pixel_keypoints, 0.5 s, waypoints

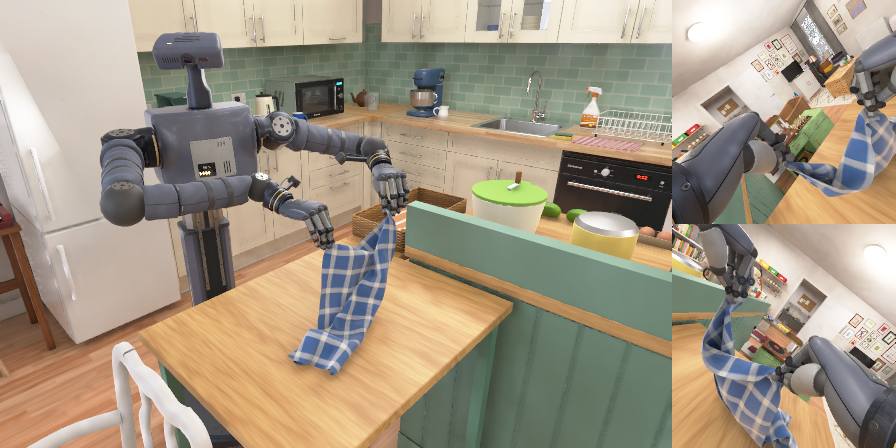R -17 41 1078, 48 87 10, 69 -31 -65, 0, tips 15 51 123, 25 46 124, 2 52 127, -12 47 122, -27 49 109. L 130 -34 1130, 11 98 -13, -16 15 98, 0, tips 9 -51 121, 20 -41 122, 4 -56 128, -13 -47 121, -28 -49 109. Base. Camera 679, -2 -92 -40

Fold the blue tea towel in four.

R468459500t503522487i494490495m503490494r500500500l499501500 L543409496549479496551476496t509479489i499509495m500514493r500500500l500499500 B500500500
